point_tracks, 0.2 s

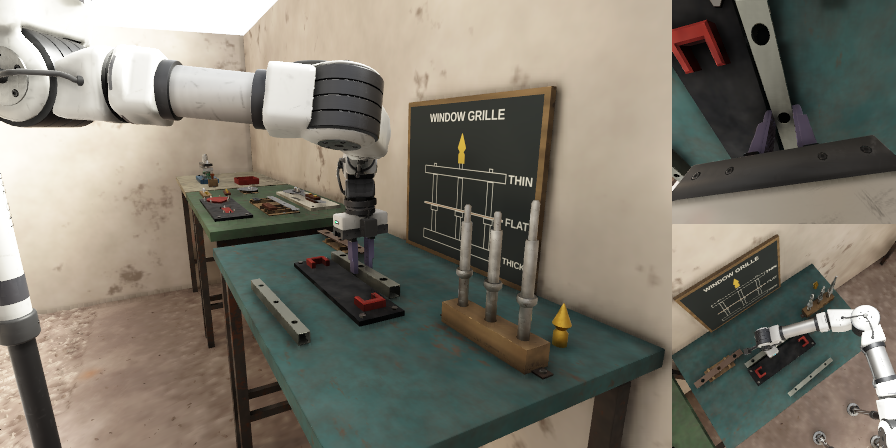R 56 93 887, 3 97 23, 90 -13 42, 25. Base. Camera 323, -2 -97 -23
0: (359.4, 212.0, 0.860)
1: (351.4, 266.9, 0.878)
2: (369.2, 263.5, 0.896)
base: (0.000, 0.000, 0.000)

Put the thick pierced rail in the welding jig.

0: (359.4, 211.9, 0.860)
1: (356.3, 265.9, 0.883)
2: (364.4, 264.3, 0.891)
